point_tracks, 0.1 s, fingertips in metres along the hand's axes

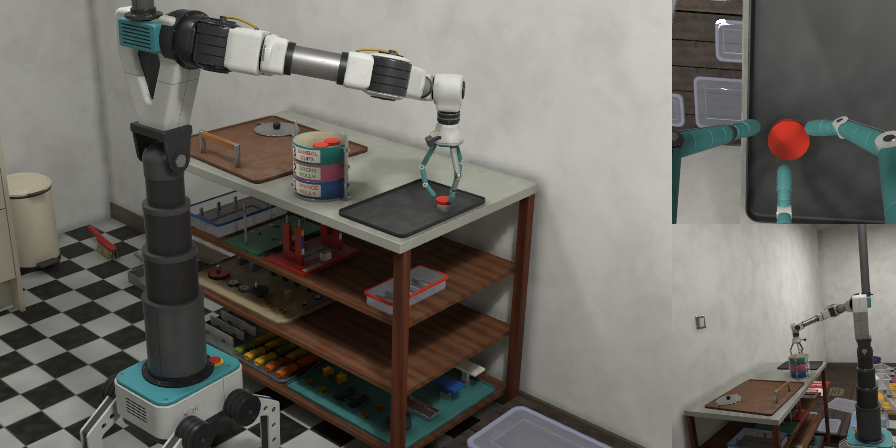R 295 -80 2617, 0 92 39, -33 -36 87, 51, tips 0 -34 200, 27 15 200, -27 16 200. Base. Camera 995, 0 -92 -39
0: (446.1, 151.0, 2.571)
1: (450.1, 197.8, 2.586)
2: (438.8, 188.8, 2.648)
3 thumb: (0.000, -0.034, 0.200)
4 index: (0.027, 0.015, 0.200)
5 middle: (-0.027, 0.016, 0.200)
base: (0.000, 0.000, 0.000)

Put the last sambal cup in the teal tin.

0: (447.6, 152.0, 2.562)
1: (452.5, 199.9, 2.572)
2: (439.1, 189.2, 2.645)
3 thumb: (0.000, -0.038, 0.200)
4 index: (0.034, 0.019, 0.199)
5 middle: (-0.034, 0.020, 0.199)
